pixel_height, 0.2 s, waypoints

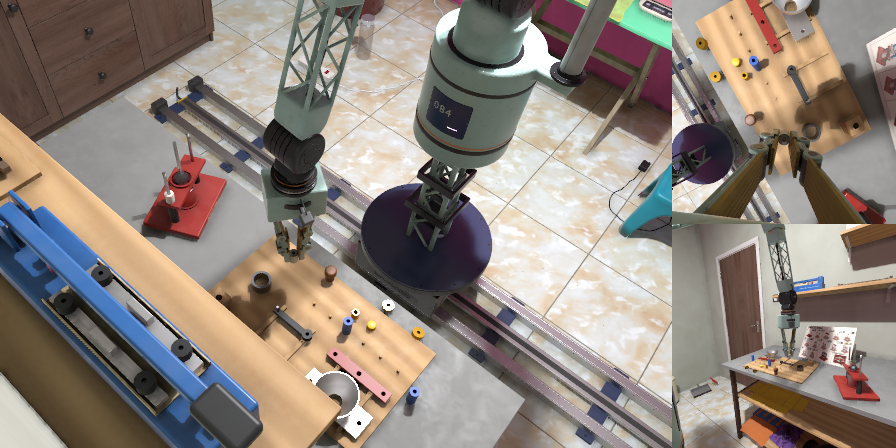R -17 1120 750, 1 100 -2, -97 1 -23, 19. Camera 1262, 6 80 59, 100 -7 0

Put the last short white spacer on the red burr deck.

R276227164502509501491
